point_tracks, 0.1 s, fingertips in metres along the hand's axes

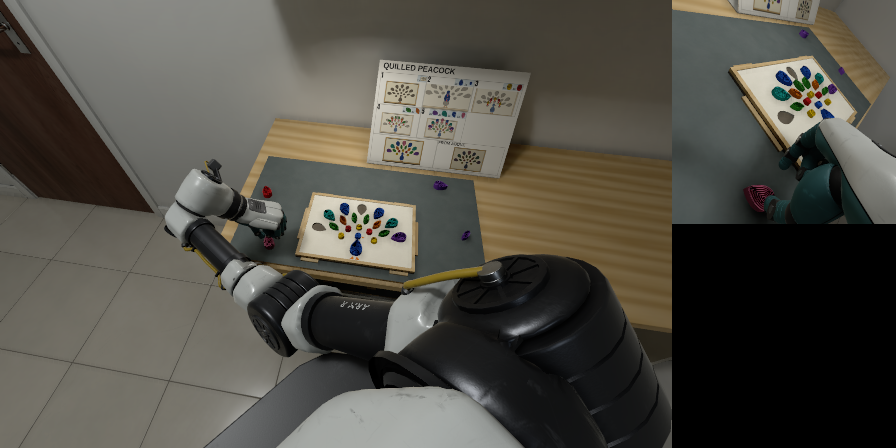R -163 20 788, -1 60 80, 96 -21 17, 18, tips 15 23 124, 15 70 125, 6 43 74, -10 40 66, -22 39 59. Base. Head -40 52. Camera 700, 1 -60 -80
0: (261.3, 199.6, 0.692)
1: (262.4, 232.7, 0.785)
2: (277.6, 229.3, 0.791)
3 thumb: (0.015, 0.023, 0.124)
4 index: (0.015, 0.070, 0.125)
5 middle: (0.006, 0.043, 0.074)
6 ring: (-0.010, 0.040, 0.066)
7 little: (-0.022, 0.039, 0.059)
base: (0.000, 0.000, 0.000)
head: (-0.706, 0.909)

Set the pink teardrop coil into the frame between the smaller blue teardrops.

0: (258.5, 205.5, 0.701)
1: (259.4, 237.7, 0.793)
2: (274.6, 234.8, 0.799)
5 middle: (0.006, 0.044, 0.074)
7 little: (-0.021, 0.039, 0.059)
